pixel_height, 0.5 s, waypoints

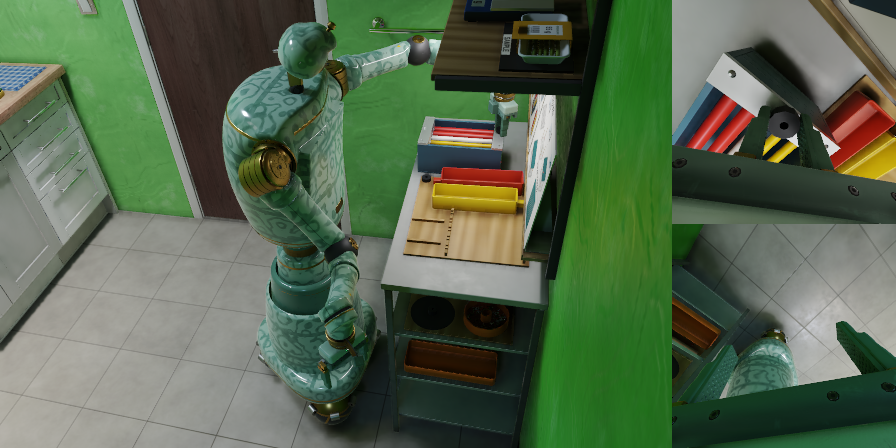R -98 1258 898, 0 100 0, -76 0 -65, 110. L 441 1113 1705, 0 100 0, 22 0 -98, 30. Base. Camera 1255, -6 65 76, 100 10 0

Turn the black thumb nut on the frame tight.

R345368000 L500129142499635500490
